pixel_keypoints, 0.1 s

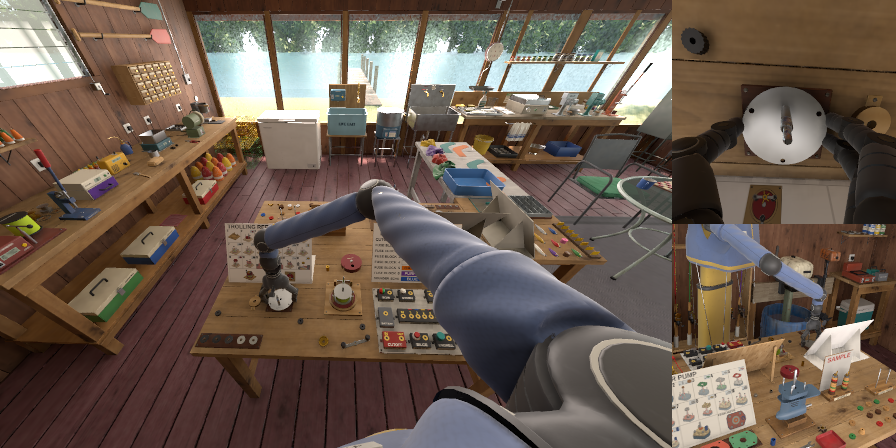R -256 344 1035, 0 77 63, -100 -2 2, 103, tips 0 -64 177, 15 62 178, -15 63 178. Base. Camera 936, 0 -77 -63

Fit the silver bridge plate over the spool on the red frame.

R440580484455605485432604485t500531497i500474499m500475499 B500500500
